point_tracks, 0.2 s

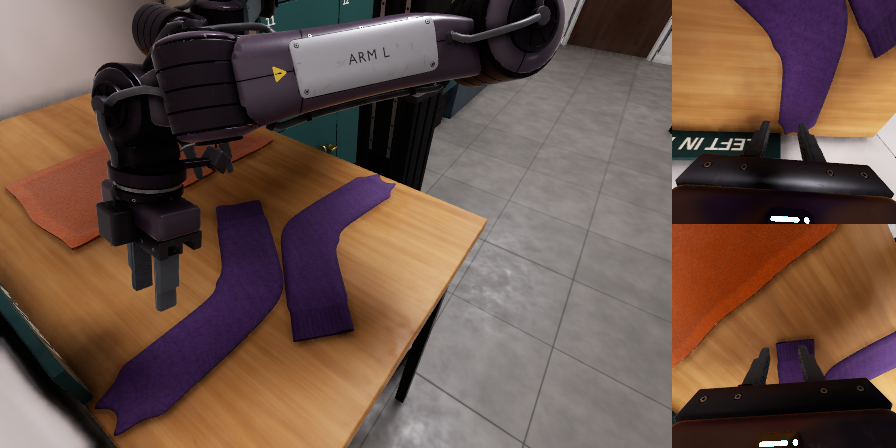R -209 -97 599, 0 66 75, 95 -25 22, 40. L -213 75 410, -18 89 41, 80 38 -47, 40. Base. Camera 1227, 2 -73 -68
0: (190.8, 101.1, 0.509)
1: (194.3, 169.8, 0.593)
2: (230.3, 162.3, 0.606)
10: (149.0, 192.2, 0.361)
11: (167.5, 299.9, 0.396)
12: (139.3, 276.1, 0.424)
base: (0.000, 0.000, 0.000)

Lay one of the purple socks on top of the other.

0: (194.5, 116.8, 0.515)
1: (197.4, 182.6, 0.598)
2: (233.0, 174.8, 0.612)
10: (135.1, 220.0, 0.358)
11: (155.6, 325.8, 0.394)
12: (127.6, 300.4, 0.422)
